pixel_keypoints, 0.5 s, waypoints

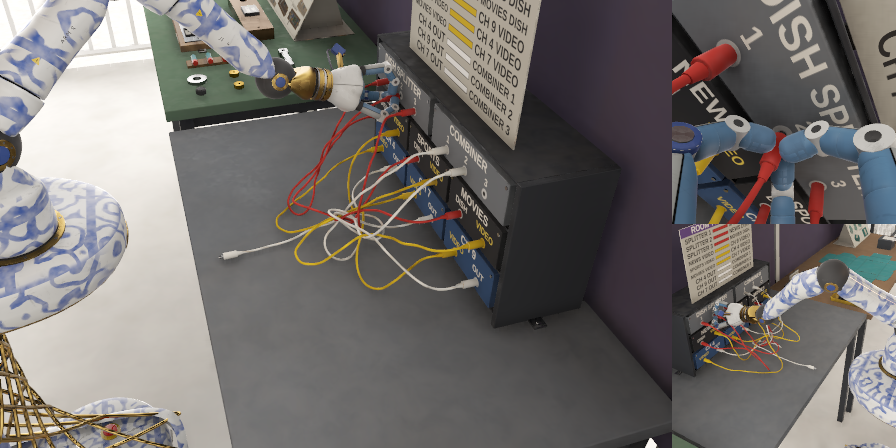R 121 -254 1304, 92 5 38, 38 8 -92, 8, tips 0 -16 131, 6 2 126, -12 6 131. Base. Camera 1628, -1 -80 -60

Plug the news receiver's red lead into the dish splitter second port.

R496301500548314502555312497t500499500i500501499m499500500 B500500500
